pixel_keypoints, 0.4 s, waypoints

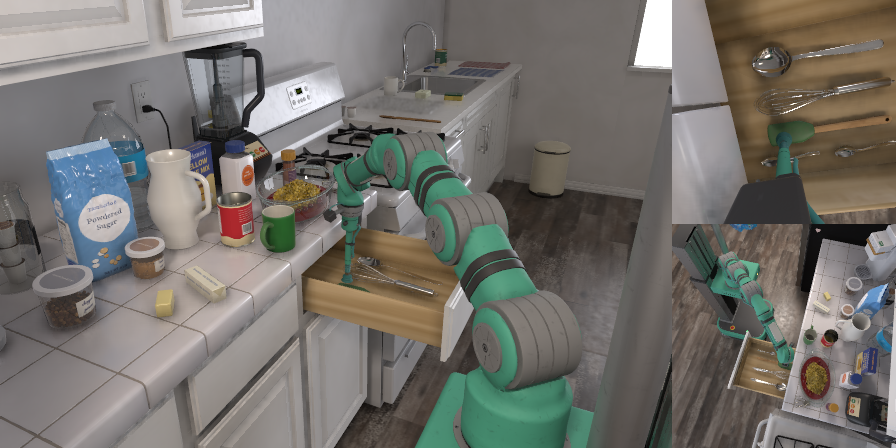R 31 156 1536, -3 90 43, 89 22 -40, 40. Camera 1553, -2 -91 -42

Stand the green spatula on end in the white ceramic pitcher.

R510538508506593503513596514
